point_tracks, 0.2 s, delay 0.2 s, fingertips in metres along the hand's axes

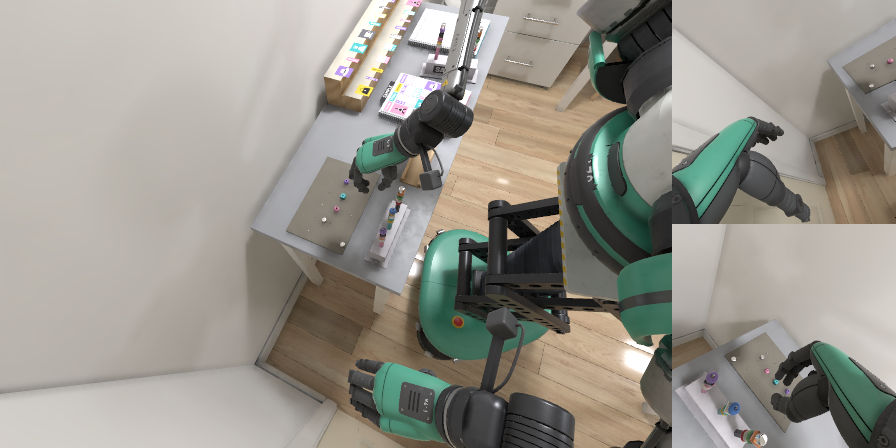R 80 -82 638, 10 39 92, -99 -6 13, 17, tips 15 31 124, 24 63 125, 6 63 125, -10 40 66, -21 39 59. L 93 236 458, 10 39 92, 97 16 -17, 96, tips 15 12 123, 21 -106 124, 4 -106 125, -13 -107 122, -28 -104 102. Base. Camera 1537, -10 -39 -92
0: (373.8, 150.4, 0.528)
1: (381.5, 185.1, 0.635)
2: (363.8, 184.4, 0.640)
3 thumb: (0.015, 0.031, 0.124)
4 index: (0.024, 0.063, 0.125)
5 middle: (0.006, 0.063, 0.125)
6 ring: (-0.010, 0.040, 0.066)
7 little: (-0.021, 0.039, 0.059)
10: (404.9, 385.3, 0.349)
11: (434.8, 386.6, 0.448)
12: (358.7, 367.6, 0.469)
13 thumb: (0.015, 0.012, 0.123)
14 index: (0.021, -0.106, 0.124)
15 middle: (0.004, -0.106, 0.125)
16 ring: (-0.013, -0.107, 0.122)
17 little: (-0.028, -0.104, 0.102)
base: (0.000, 0.000, 0.000)

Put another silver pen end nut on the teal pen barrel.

0: (359.7, 151.7, 0.533)
1: (369.2, 183.8, 0.643)
2: (352.3, 187.7, 0.643)
4 index: (0.024, 0.064, 0.125)
6 ring: (-0.010, 0.040, 0.065)
7 little: (-0.021, 0.039, 0.060)
10: (405.0, 385.3, 0.348)
11: (434.9, 386.6, 0.448)
12: (358.7, 367.6, 0.468)
